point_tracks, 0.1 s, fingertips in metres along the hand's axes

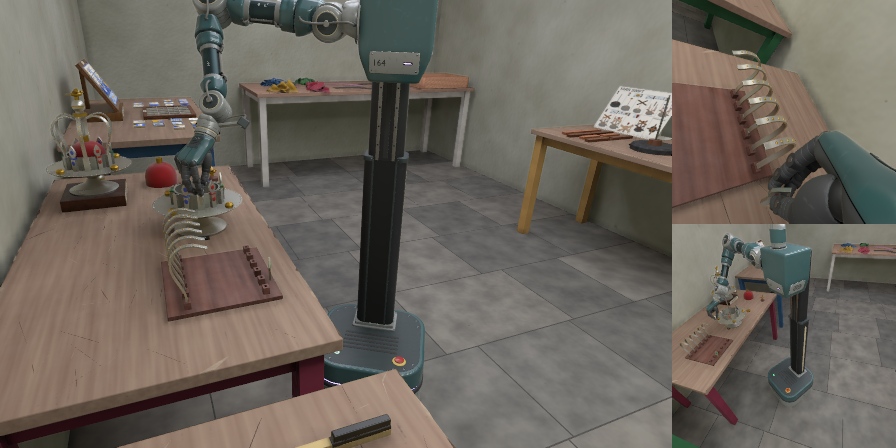R -355 -90 1171, -4 92 38, -41 34 -85, 0, tips 15 40 124, 24 54 126, 6 55 125, -10 42 56, -22 42 51. Base. Camera 1308, 3 -92 -40
0: (195.0, 142.9, 1.125)
1: (201.4, 187.4, 1.180)
2: (196.4, 189.5, 1.163)
3 thumb: (0.015, 0.040, 0.124)
4 index: (0.024, 0.054, 0.126)
5 middle: (0.006, 0.055, 0.125)
6 ring: (-0.010, 0.042, 0.056)
7 little: (-0.022, 0.042, 0.051)
base: (0.000, 0.000, 0.000)

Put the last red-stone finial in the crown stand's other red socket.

0: (185.5, 132.7, 1.133)
1: (191.9, 177.4, 1.188)
2: (188.0, 179.5, 1.169)
3 thumb: (0.017, 0.058, 0.117)
4 index: (0.022, 0.044, 0.122)
5 middle: (0.005, 0.046, 0.121)
7 little: (-0.021, 0.041, 0.052)
